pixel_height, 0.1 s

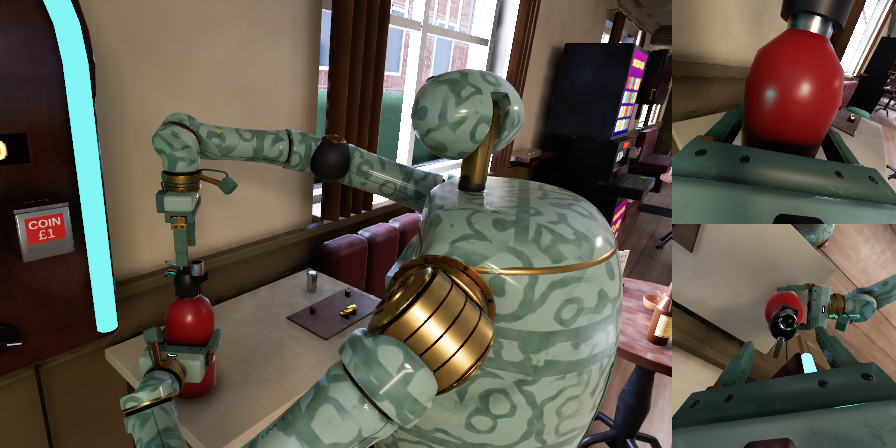R -266 331 775, 0 100 2, 16 2 -99, 84. L -266 524 783, 2 0 100, 100 0 -2, 93. Base. Camera 647, 2 32 95, 100 -6 0

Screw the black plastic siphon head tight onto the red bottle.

R185249314500441499500 L191333123500500500490 B500500500
